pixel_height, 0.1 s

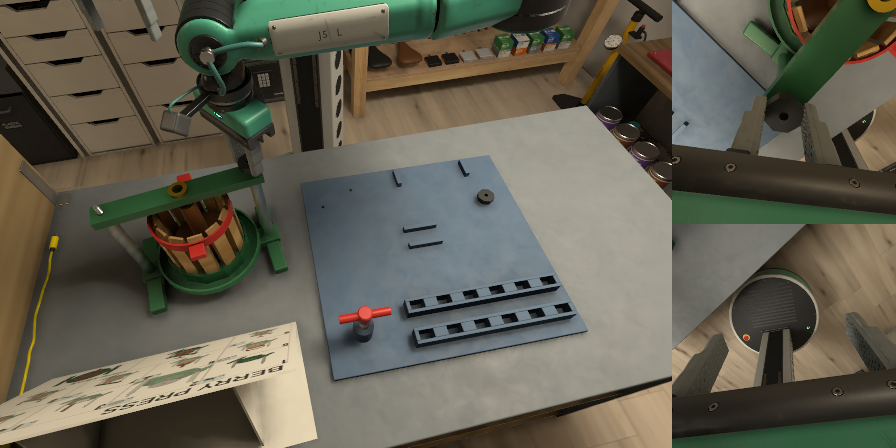R -377 354 667, 0 100 0, -95 0 30, 110. L -148 444 427, -1 100 0, -75 0 66, 32. Base. Camera 684, -1 83 56, 100 2 0

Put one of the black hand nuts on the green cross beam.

R124026330 L247161237501542499491 B500500500
